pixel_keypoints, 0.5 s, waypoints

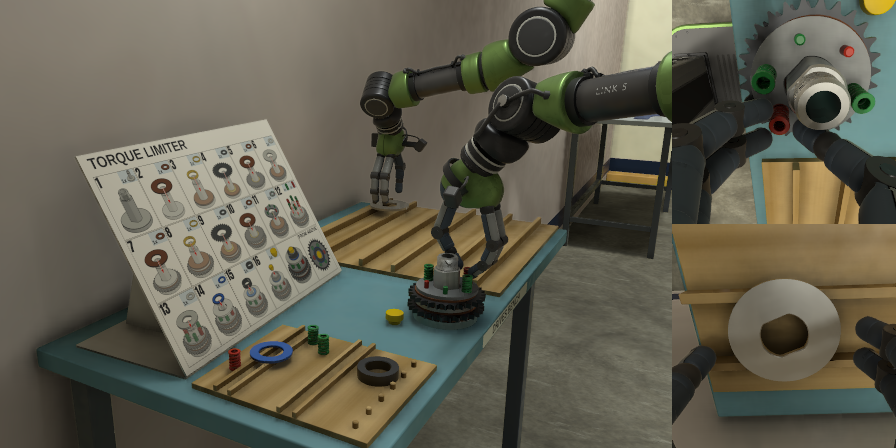R 124 -74 1469, 0 96 27, -45 24 -86, 95, tips 0 -57 145, 12 56 147, -12 56 147. L 190 56 932, 0 96 27, -81 -16 57, 13, tips 0 15 145, 12 -16 147, -12 -15 147. Base. Camera 392, 0 -96 -28

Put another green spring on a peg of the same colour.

R554373500t500499500i500500500m500500500 L632389483615510484639516483t500501501i500501500m500501500 B500500500
